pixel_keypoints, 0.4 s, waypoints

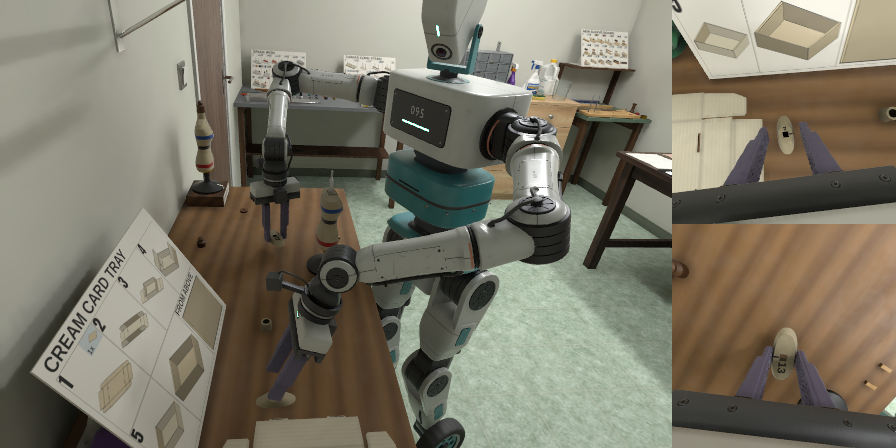R -175 32 1191, -7 88 48, 87 -18 45, 38. L -109 280 744, -44 82 37, -18 -49 86, 50. Base. Camera 667, 7 -87 -48

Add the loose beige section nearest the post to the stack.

R445434480439497478450488485 L466658500 B500500500
